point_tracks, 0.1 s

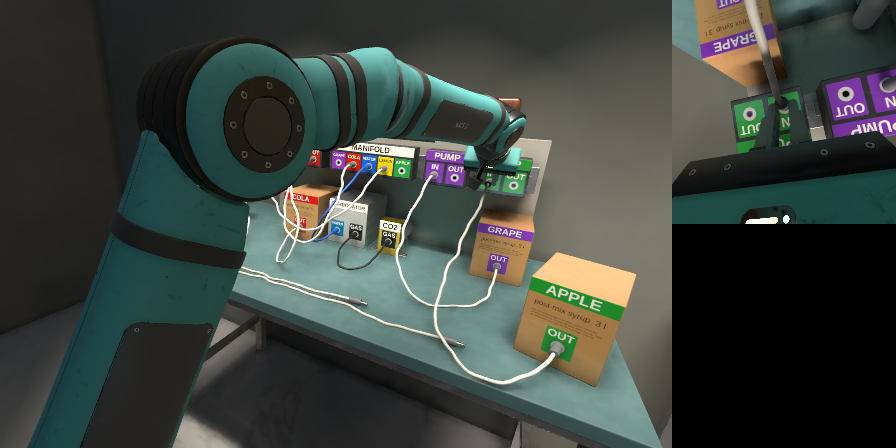R 384 -111 845, 34 35 87, -88 -20 43, 13. Base. Camera 1198, 6 -95 -31
0: (491.0, 153.2, 0.741)
1: (495.3, 179.6, 0.838)
2: (481.0, 177.7, 0.852)
base: (0.000, 0.000, 0.000)

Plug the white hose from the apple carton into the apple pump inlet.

0: (491.2, 153.4, 0.745)
1: (492.7, 178.9, 0.845)
2: (484.1, 177.8, 0.854)
